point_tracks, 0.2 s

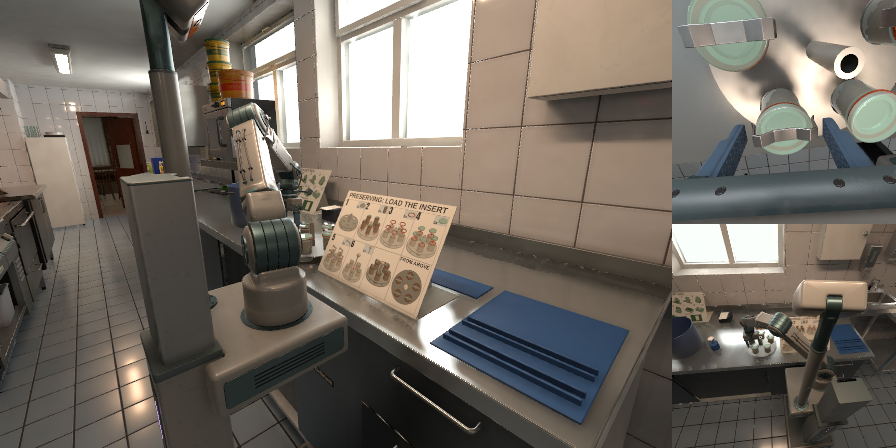R -179 18 1238, 1 99 12, 63 9 -77, 78. Base. Camera 429, -3 -97 -25
0: (288.8, 197.1, 1.223)
1: (283.4, 226.3, 1.276)
2: (296.2, 228.8, 1.200)
base: (0.000, 0.000, 0.000)

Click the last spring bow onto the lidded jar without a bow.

0: (288.8, 193.3, 1.220)
1: (283.5, 222.8, 1.272)
2: (296.3, 225.1, 1.197)
